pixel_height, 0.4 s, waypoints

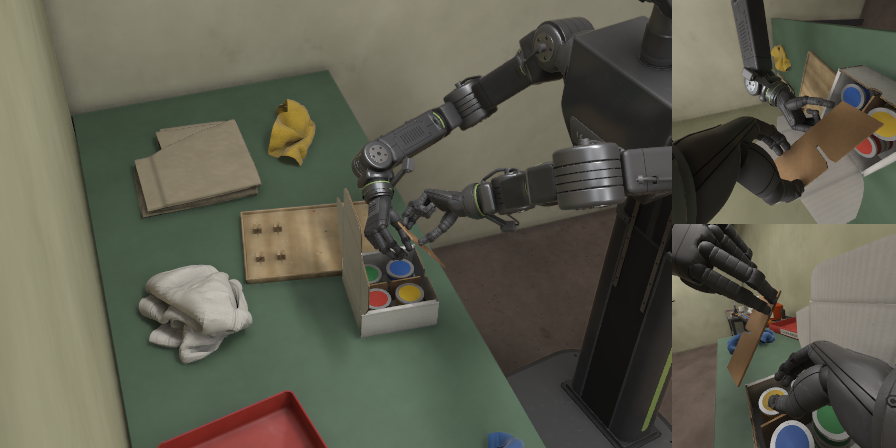R 130 1246 1310, 59 66 -48, -51 -15 -84, 18, tips 12 24 105, 20 54 105, 5 55 106, -8 34 55, -18 33 50. L 144 1144 1253, -72 59 -37, 45 0 -89, 40, tips 13 -14 104, 20 -65 105, 6 -67 105, -9 -35 48, -18 -35 44. Base. Camera 1371, 0 67 74, 100 0 0

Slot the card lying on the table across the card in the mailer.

R408244132486529450501t500500500i500500500m500500500r500500500l500500500 L415230227500500500485t501494499i500502500m500504499r500500500l500501501 B500500500
